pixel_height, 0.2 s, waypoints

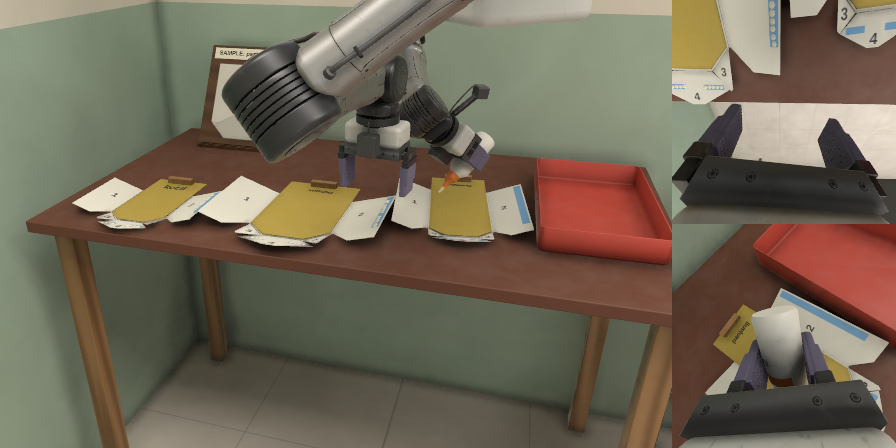R 267 399 1143, 65 64 40, 52 0 -85, 41. L 66 373 945, 0 100 0, 90 0 -44, 94. Base. Camera 516, 0 43 90, 100 0 0

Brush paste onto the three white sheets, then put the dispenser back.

R471156116500500500494 L376181143 B486511560
